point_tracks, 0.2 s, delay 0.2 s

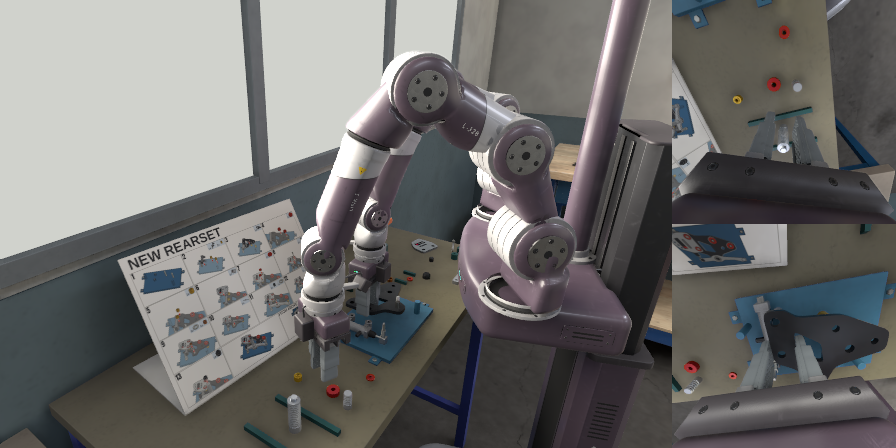R 71 183 976, 0 92 39, 55 -32 77, 32. L -21 247 752, 0 92 39, 50 34 -80, 27. Base. Camera 623, 0 -92 -39
0: (368.4, 256.7, 0.930)
1: (360.8, 309.7, 0.956)
2: (372.2, 298.9, 0.996)
10: (322.1, 306.7, 0.706)
11: (329.6, 373.5, 0.734)
12: (316.6, 357.4, 0.771)
base: (0.000, 0.000, 0.000)

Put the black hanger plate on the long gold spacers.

0: (368.5, 256.9, 0.931)
1: (364.6, 306.4, 0.970)
2: (369.0, 302.1, 0.986)
